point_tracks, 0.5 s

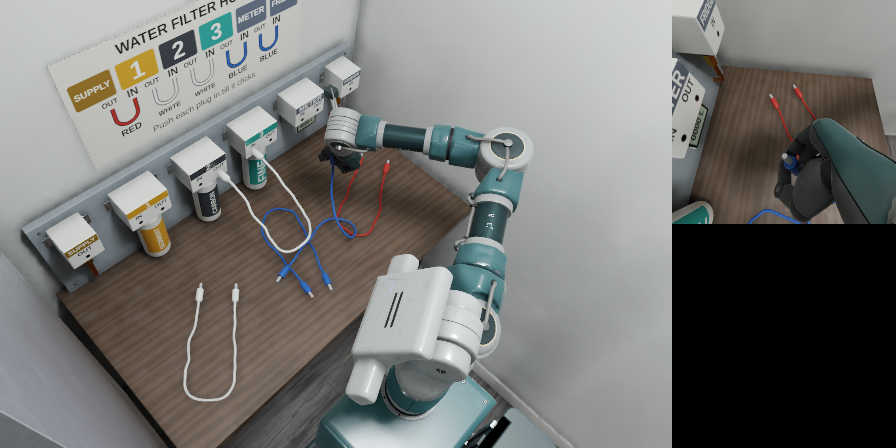R -24 -158 1274, -59 29 75, 77 -7 64, 0, tips 17 41 106, 20 49 107, 6 46 62, -10 43 55, -22 42 50. Base. Camera 1916, 9 -55 -83
0: (355.7, 138.7, 1.184)
1: (322.3, 159.0, 1.267)
2: (328.6, 159.0, 1.280)
3: (0.017, 0.041, 0.106)
4: (0.020, 0.049, 0.107)
5: (0.006, 0.046, 0.062)
6: (-0.010, 0.043, 0.055)
7: (-0.022, 0.042, 0.050)
base: (0.000, 0.000, 0.000)

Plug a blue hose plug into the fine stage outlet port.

0: (392.7, 147.0, 1.187)
1: (364.4, 161.5, 1.290)
2: (371.4, 162.7, 1.298)
3: (0.022, 0.065, 0.087)
4: (0.025, 0.028, 0.088)
5: (0.006, 0.045, 0.063)
